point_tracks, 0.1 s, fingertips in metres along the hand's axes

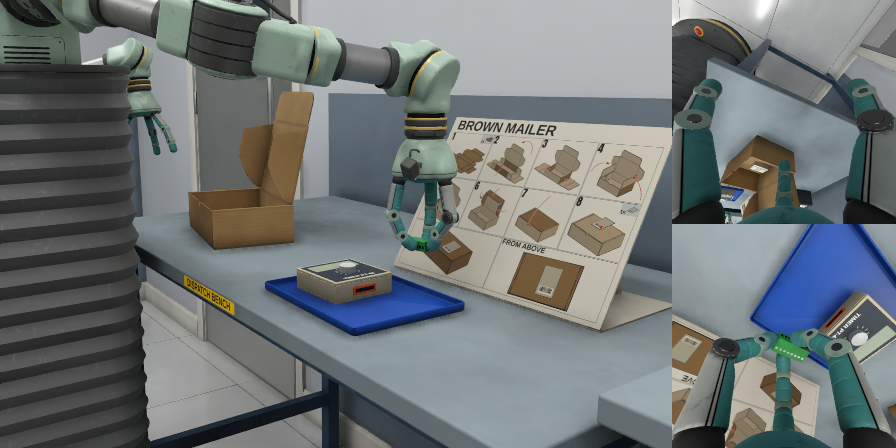R 128 24 1008, 1 98 20, -64 -15 75, 18, tips 0 -17 146, 15 8 147, -15 8 146. L -480 -188 1769, 12 99 12, -1 -12 99, 142, tips 0 82 147, 71 -41 147, -72 -41 146. Base. Camera 1125, 0 -98 -20
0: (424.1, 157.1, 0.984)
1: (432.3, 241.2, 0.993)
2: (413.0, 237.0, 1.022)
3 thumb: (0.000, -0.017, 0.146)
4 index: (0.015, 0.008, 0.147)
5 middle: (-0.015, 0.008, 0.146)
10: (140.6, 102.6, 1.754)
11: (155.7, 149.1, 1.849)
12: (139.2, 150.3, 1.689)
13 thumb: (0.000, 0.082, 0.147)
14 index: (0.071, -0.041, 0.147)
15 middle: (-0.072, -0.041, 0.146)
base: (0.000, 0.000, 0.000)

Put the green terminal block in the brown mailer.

0: (396.0, 132.6, 1.012)
1: (401.1, 213.9, 1.028)
2: (389.1, 212.0, 1.044)
3 thumb: (0.000, -0.008, 0.142)
4 index: (0.001, 0.001, 0.139)
5 middle: (0.000, 0.002, 0.139)
10: (140.6, 102.7, 1.754)
11: (155.7, 149.2, 1.850)
12: (139.3, 150.4, 1.689)
13 thumb: (0.000, 0.082, 0.146)
15 middle: (-0.071, -0.041, 0.147)
